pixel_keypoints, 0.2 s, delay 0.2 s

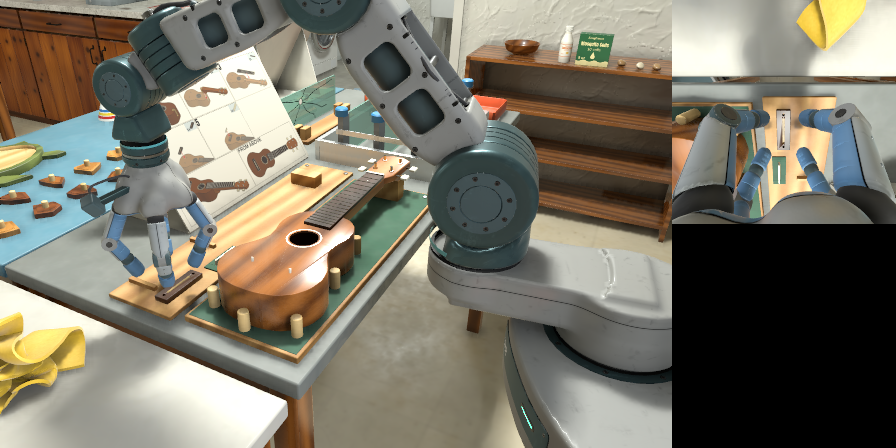R -248 54 812, 1 88 48, -28 -46 84, 58, tips 0 -39 158, 40 0 157, 0 39 158, -39 0 157. Base. Camera 495, -1 -88 -48

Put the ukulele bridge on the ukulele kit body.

R321474520335599526333563512t500506500i494500500m500494500r507500500 B500500500
